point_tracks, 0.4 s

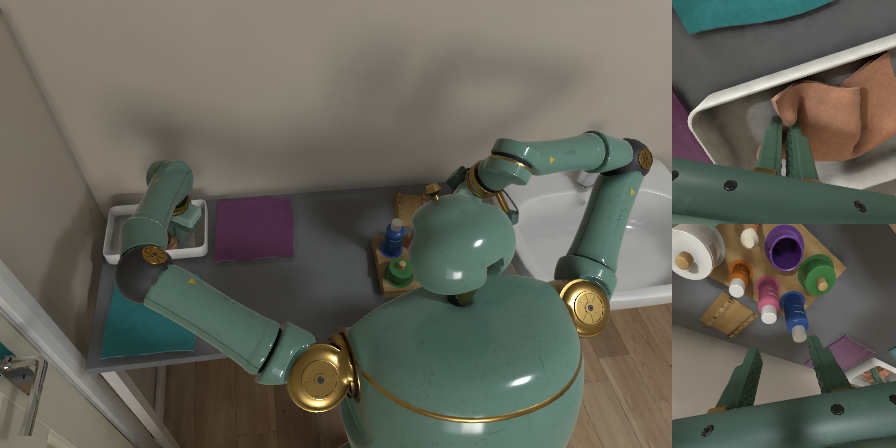R 220 -31 1026, -39 36 84, -56 63 -53, 48. L -378 28 1181, -18 58 80, -92 -39 8, 6. Base. Camera 996, 6 -61 -79
0: (477.7, 183.1, 0.924)
1: (448.1, 198.0, 1.044)
2: (433.4, 218.3, 1.008)
10: (172.8, 204.2, 1.085)
11: (172.1, 232.5, 1.182)
12: (181.8, 236.7, 1.180)
base: (0.000, 0.000, 0.000)

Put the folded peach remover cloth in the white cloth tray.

0: (477.8, 183.2, 0.924)
1: (448.2, 198.1, 1.044)
2: (433.5, 218.4, 1.007)
10: (176.0, 195.0, 1.084)
11: (174.6, 226.1, 1.177)
12: (184.6, 228.3, 1.178)
base: (0.000, 0.000, 0.001)
